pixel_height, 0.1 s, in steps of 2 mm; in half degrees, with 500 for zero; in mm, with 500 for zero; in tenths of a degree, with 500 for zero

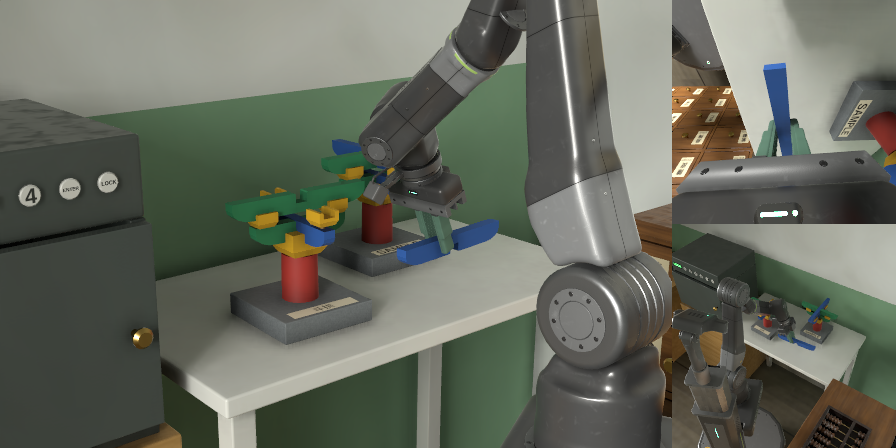R 154 443 1395, 27 93 27, -69 -1 72, 17. Base. Camera 1310, 0 28 96, 100 1 0

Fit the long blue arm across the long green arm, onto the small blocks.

R436225448500481500483 B500500500
